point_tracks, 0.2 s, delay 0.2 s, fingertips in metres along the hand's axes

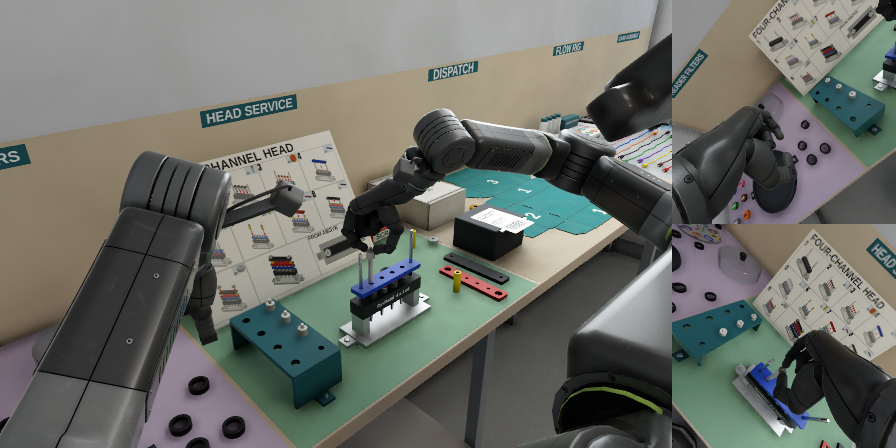R 57 49 801, 0 94 34, -87 -17 47, 3, tips 18 33 107, 18 58 108, 6 45 63, -10 42 56, -22 42 51. L -156 119 551, 4 90 43, 50 35 -79, 12, tips 18 -28 107, 17 -66 108, 7 -43 74, -10 -40 66, -22 -39 59. Base. Camera 1390, -4 -90 -43
0: (371.4, 182.6, 0.760)
1: (375.6, 254.0, 0.796)
2: (362.9, 251.1, 0.807)
3 thumb: (0.018, 0.033, 0.107)
4 index: (0.018, 0.058, 0.108)
5 middle: (0.006, 0.045, 0.063)
6 ring: (-0.010, 0.042, 0.056)
7 little: (-0.022, 0.042, 0.051)
10: (180.1, 233.3, 0.500)
11: (202.3, 334.7, 0.539)
12: (194.6, 320.1, 0.564)
13 thumb: (0.018, -0.028, 0.107)
14 index: (0.017, -0.066, 0.108)
15 middle: (0.007, -0.043, 0.074)
16 ring: (-0.010, -0.040, 0.066)
17 little: (-0.022, -0.039, 0.059)
base: (0.000, 0.000, 0.000)

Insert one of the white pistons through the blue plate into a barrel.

0: (371.4, 185.1, 0.762)
1: (374.7, 256.0, 0.798)
2: (363.8, 253.5, 0.808)
3 thumb: (0.017, 0.038, 0.104)
4 index: (0.019, 0.050, 0.103)
5 middle: (0.006, 0.044, 0.063)
10: (180.1, 233.3, 0.500)
11: (202.4, 334.7, 0.539)
12: (194.6, 320.1, 0.564)
13 thumb: (0.018, -0.028, 0.106)
15 middle: (0.007, -0.044, 0.073)
16 ring: (-0.010, -0.040, 0.065)
